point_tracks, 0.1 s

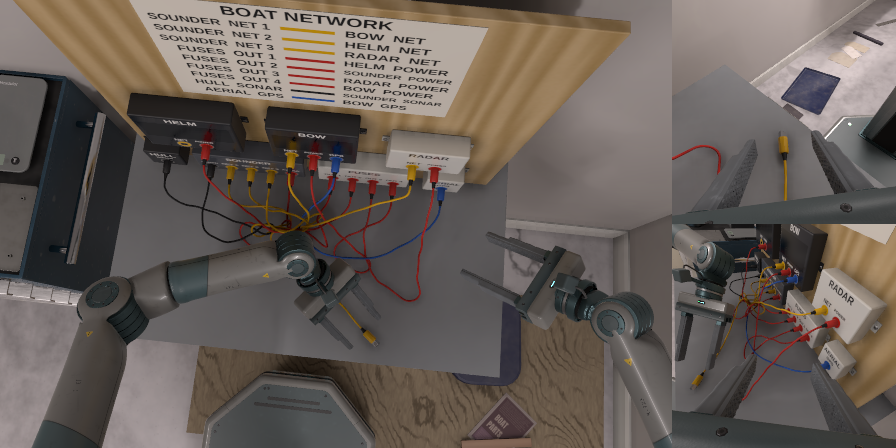R 267 61 1020, -64 -31 70, 59 -79 18, 74. L 52 222 1179, 49 64 59, -70 69 -16, 74. Base. Camera 1271, 0 -21 -98
0: (538.7, 281.6, 0.935)
1: (466.2, 276.9, 1.011)
2: (494.0, 235.9, 1.028)
10: (331.5, 295.7, 1.108)
11: (344.0, 343.4, 1.172)
12: (375.0, 311.4, 1.187)
base: (0.000, 0.000, 0.000)

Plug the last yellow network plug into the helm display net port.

0: (554.6, 286.6, 0.936)
1: (479.8, 282.4, 1.007)
2: (505.7, 239.7, 1.024)
10: (333.3, 296.4, 1.109)
11: (345.7, 344.0, 1.173)
12: (376.7, 312.0, 1.187)
